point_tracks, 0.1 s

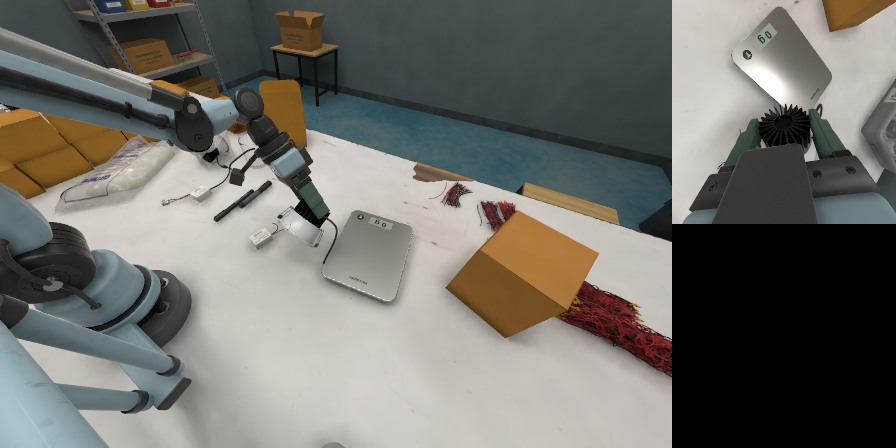R -46 -38 475, 49 73 48, 41 29 -86, 68. Camera 463, 0 -65 -76
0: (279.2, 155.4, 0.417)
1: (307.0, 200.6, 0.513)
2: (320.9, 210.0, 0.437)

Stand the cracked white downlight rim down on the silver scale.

0: (282.0, 157.5, 0.414)
1: (317.4, 200.1, 0.501)
2: (325.5, 210.2, 0.431)
